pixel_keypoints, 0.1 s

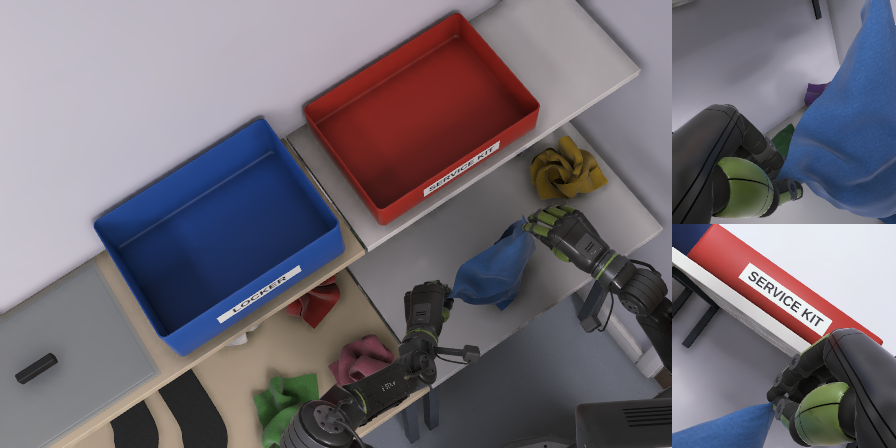R 354 9 1711, -53 -26 81, -52 -65 -55, 0, tips 15 50 120, 22 56 125, 4 51 123, -12 50 121, -28 52 110. L 215 142 1819, 42 -5 91, 14 99 -1, 0, tips 16 -41 125, 17 -53 126, 4 -48 125, -12 -47 122, -27 -49 110. Base. Camera 1932, -10 -37 -92

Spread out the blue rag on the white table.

R742535502697511503692501503t503515491i498485493m501497499r500501500l500500500 L592628490609617493607602492t503468485i503518492m501508495l500500500 B500500500
